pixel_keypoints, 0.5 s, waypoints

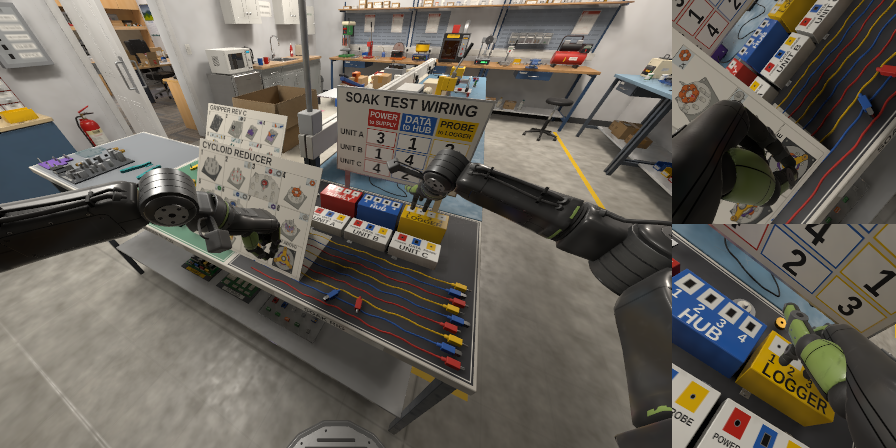R 223 -28 645, -9 73 68, 39 -60 70, 0, tips 56 104 74, 21 87 125, 4 133 118, -13 88 121, -40 123 85. L -149 67 493, 0 74 67, -73 46 -51, 0, tips 15 -42 123, 17 -54 125, 6 -44 68, -10 -41 61, -22 -40 55. Base. Head 0 41. Camera 1395, 0 -75 -66

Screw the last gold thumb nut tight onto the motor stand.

R592426540575481538577475536t499501500i500500500m500500500r500500501l500500501 L419480500t501497499i501502499m500500500r500500500l500500500 B500500500 E501500
